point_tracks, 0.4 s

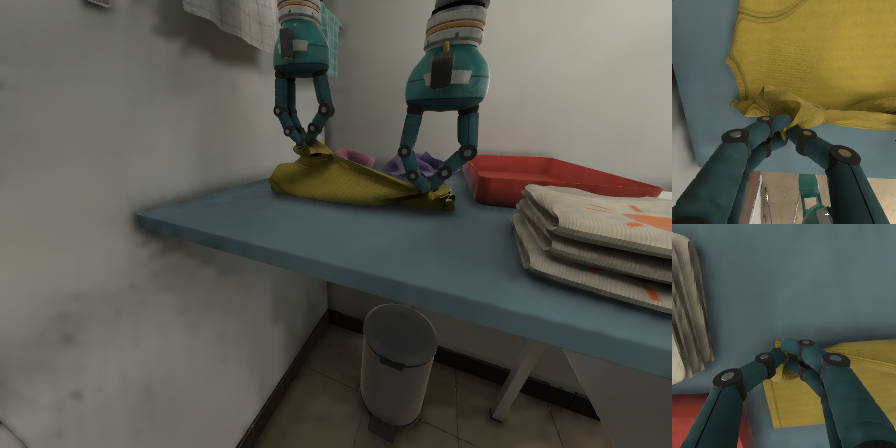R 131 -63 314, 0 92 40, -92 -16 37, 0, tips 0 -7 145, 12 5 147, -12 6 147. L -54 -149 380, -1 92 40, 92 17 -36, 0, tips 0 10 145, 12 -1 146, -12 -3 146. Base. Head 17 23. Camera 123, 0 -92 -39
0: (445.0, 77.6, 0.266)
1: (436.1, 178.9, 0.310)
2: (420.8, 177.7, 0.317)
3: (0.000, -0.007, 0.145)
4: (0.012, 0.005, 0.147)
5: (-0.012, 0.006, 0.147)
10: (299.7, 48.3, 0.332)
11: (308.5, 135.3, 0.376)
12: (298.3, 135.0, 0.383)
13: (0.000, 0.010, 0.145)
14: (0.012, -0.001, 0.146)
15: (-0.012, -0.003, 0.146)
base: (0.000, 0.000, 0.000)
head: (0.299, 0.401)

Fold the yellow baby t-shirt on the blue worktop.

0: (445.2, 80.1, 0.274)
1: (436.7, 179.1, 0.315)
2: (421.5, 177.9, 0.322)
3: (0.000, 0.023, 0.126)
4: (0.012, -0.019, 0.133)
5: (-0.012, -0.019, 0.133)
10: (303.8, 54.0, 0.344)
11: (311.8, 137.7, 0.386)
12: (301.7, 137.4, 0.394)
13: (0.000, -0.019, 0.127)
14: (0.012, 0.022, 0.132)
15: (-0.012, 0.019, 0.133)
